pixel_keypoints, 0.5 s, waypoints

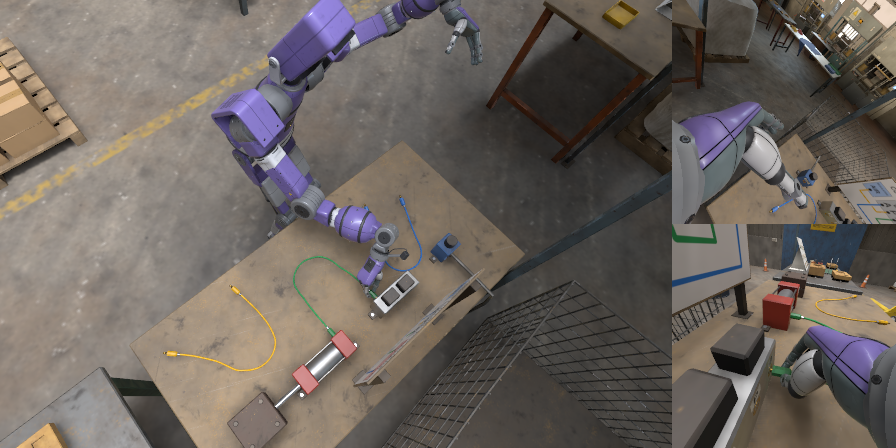R 134 233 1386, 21 69 69, -78 54 -30, 0, tips 11 47 119, 14 70 126, 7 45 63, -10 44 56. L 395 -521 1225, -11 99 6, -92 -8 -39, 96, tips 15 12 123, 21 -106 124, 4 -106 125, -13 -107 122. Base. Camera 1404, 6 -40 -92

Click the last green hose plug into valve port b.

R534570497541599497537604497t510532479i512443466m500500500r500500500 L632189500612241500641255500 B500500500
